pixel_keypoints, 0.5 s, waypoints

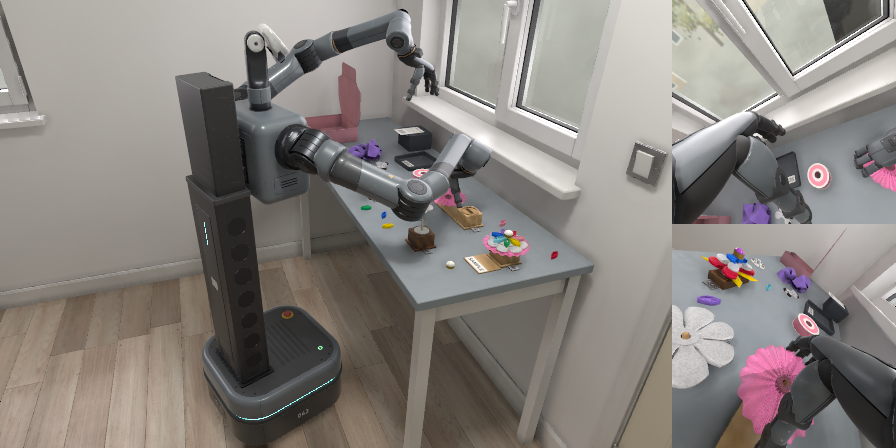R 387 -88 1626, 1 87 49, -29 -47 83, 96, tips 17 -24 117, 30 118 116, 6 120 116, -19 116 116. L 288 -435 1587, 1 87 49, -81 30 -51, 96, tips 17 13 122, 29 -106 123, 6 -107 125, -18 -107 121. Base. Camera 757, -1 -87 -49

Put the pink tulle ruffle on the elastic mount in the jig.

R615412500620471500603450500t500506502i500496502m500498501r500498501 L587249500 B500500500
